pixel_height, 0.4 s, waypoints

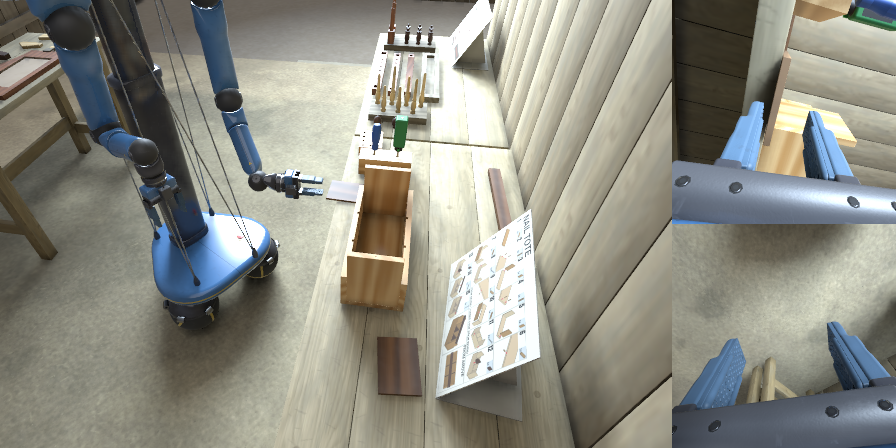R -521 914 989, 9 99 -9, 64 1 77, 80. L -64 979 1205, 99 1 -13, 2 -100 5, 40. Base. Camera 993, 0 69 72, 100 1 0

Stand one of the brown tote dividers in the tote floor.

R169214079500499500500 L320188004506509497500 B500500500
